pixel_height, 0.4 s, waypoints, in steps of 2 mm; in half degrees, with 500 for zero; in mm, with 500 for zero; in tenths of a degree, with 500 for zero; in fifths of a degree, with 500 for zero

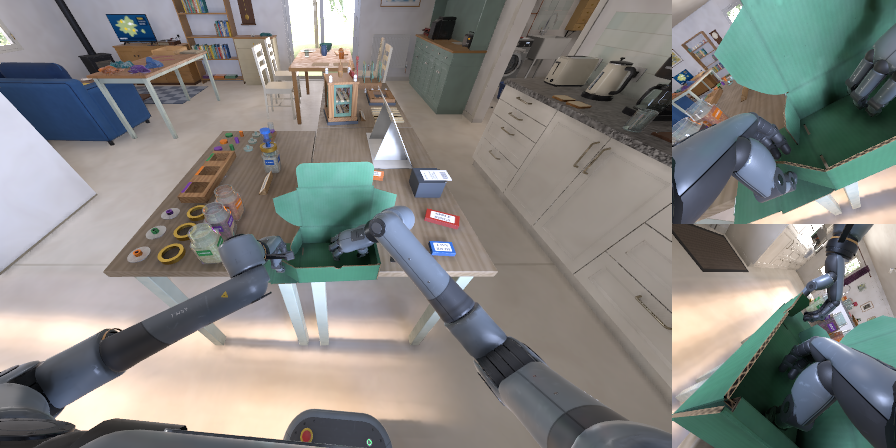R 40 581 438, -5 96 29, -100 -4 -5, 53, tips 16 12 124, 27 82 124, 6 81 125, -16 81 121. L -160 553 387, 15 99 2, 14 0 -99, 27, tips 17 -28 122, 26 -69 123, 6 -73 123, -15 -72 121. Base. Head 4 45. Camera 1422, 0 71 70, 100 0 0

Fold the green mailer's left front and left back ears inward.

R347256413498499501484t503510500i500498501m500499500r500500500 L286254433499497504473t503477494i498515497m500511499r500503500 B500500500 E500500
